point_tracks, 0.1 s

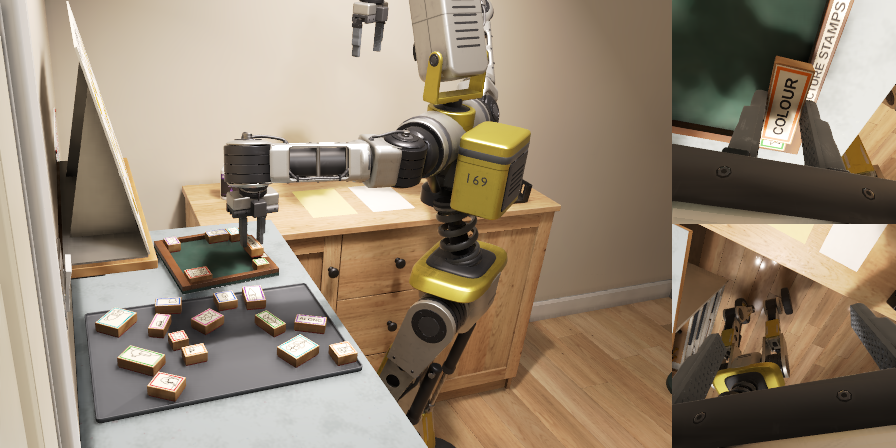R 83 -467 1739, -7 90 42, 50 -33 80, 110. L -198 37 1530, -8 90 42, 87 -15 47, 30. Base. Camera 756, 7 -90 -42
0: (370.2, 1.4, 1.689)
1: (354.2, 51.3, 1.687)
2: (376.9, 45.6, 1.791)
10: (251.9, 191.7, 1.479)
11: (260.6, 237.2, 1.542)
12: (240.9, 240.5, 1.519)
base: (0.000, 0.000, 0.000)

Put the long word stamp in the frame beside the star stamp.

10: (251.9, 195.3, 1.482)
11: (258.8, 240.8, 1.543)
12: (242.6, 243.5, 1.524)
